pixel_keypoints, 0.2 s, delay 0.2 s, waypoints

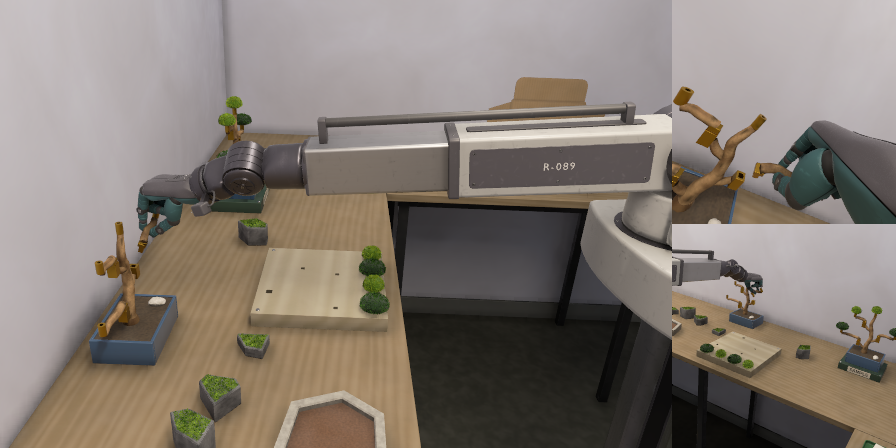R -329 8 1038, -42 75 52, -85 -52 5, 0, tips 15 41 121, 16 62 122, 7 33 71, -8 28 65, -17 31 56. Base. Camera 622, 3 -91 -42

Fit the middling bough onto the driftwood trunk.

R326442497311523499302514498t505529483i506470487m500500500r500500499l500500501 B500500500
